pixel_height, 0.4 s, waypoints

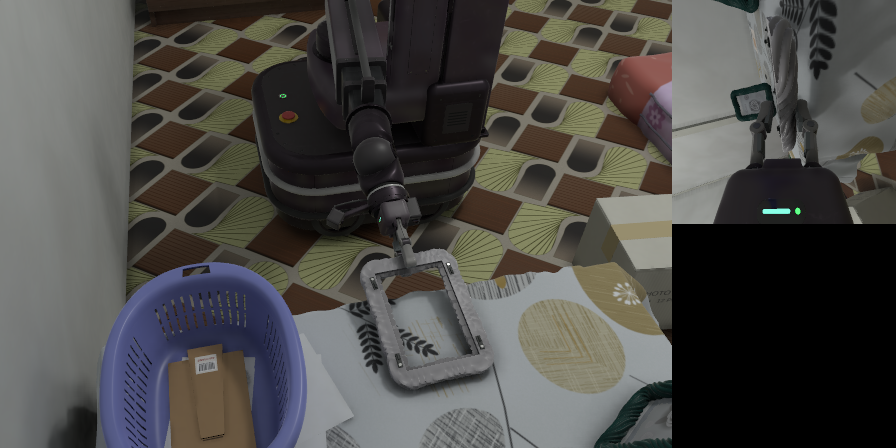R 111 727 661, 23 32 -92, -8 95 31, 24. Camera 773, 0 70 72, 100 0 0

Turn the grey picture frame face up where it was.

R407259056494500498476
